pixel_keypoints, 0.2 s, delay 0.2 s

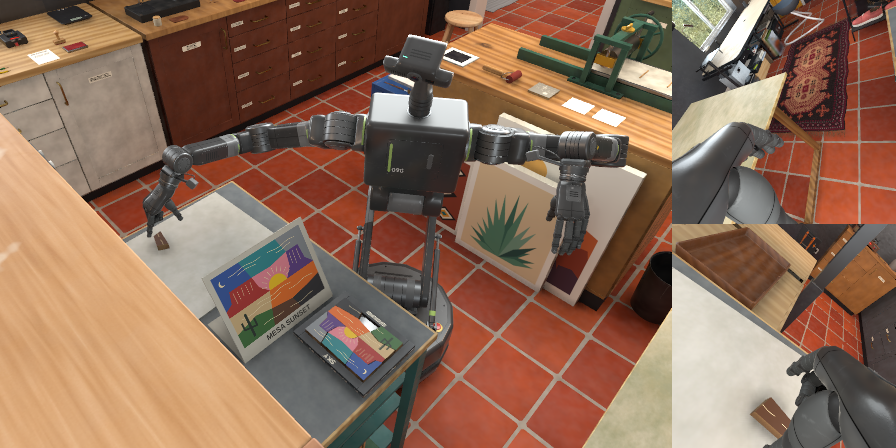R -542 5 1580, 0 74 68, -71 48 -51, 66, tips 15 -9 124, 15 102 125, 6 43 74, -10 40 66, -21 39 60. L 550 22 1264, -1 73 68, 14 -68 72, 96, tips 15 12 123, 21 -106 124, 4 -106 125, -13 -107 122, -28 -104 102. Base. Camera 1913, 1 -73 -68

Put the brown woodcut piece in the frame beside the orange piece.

R313465521336500518307516522t500500500i500500500m500500499l500500500 L730458500711489500719536500 B500500500
